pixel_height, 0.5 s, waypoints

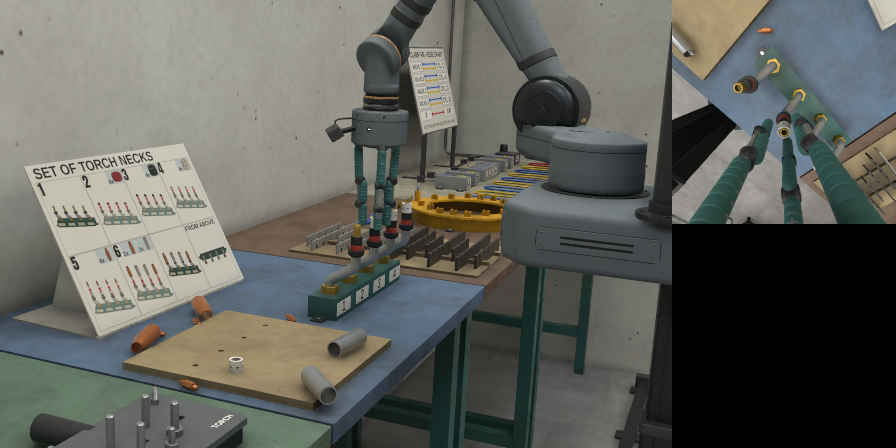R 82 322 1580, 0 100 1, -91 0 41, 35. Base. Camera 475, 1 21 98, 100 -3 0

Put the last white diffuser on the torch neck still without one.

R374210169500500500501
